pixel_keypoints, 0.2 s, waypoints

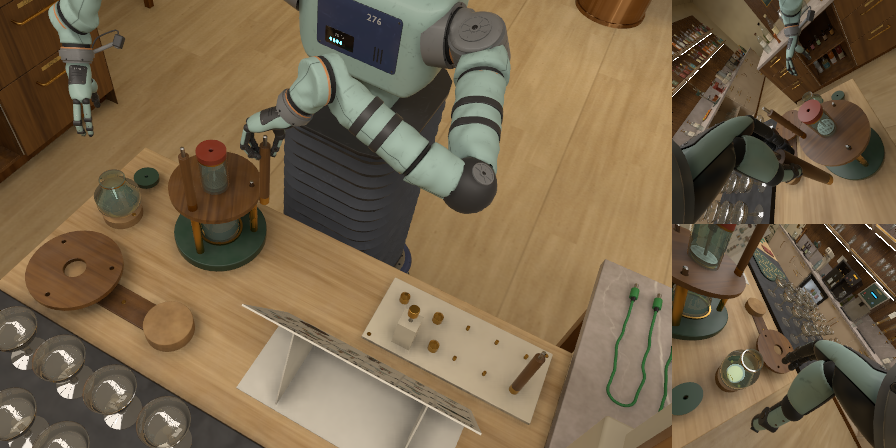R -517 -227 1241, -8 61 79, 3 79 -61, 75, tips 13 -4 104, 18 83 106, 3 83 105. L -130 -132 1063, -7 61 79, 100 2 8, 13, tips 14 -25 105, 18 -51 105, 4 -51 105. Base. Camera 1115, 8 -61 -79

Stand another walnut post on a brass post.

R242271500262315501252365498t500500500m500500500 L409280539416358535406357536t500486496i500506498m500505499 B500500500
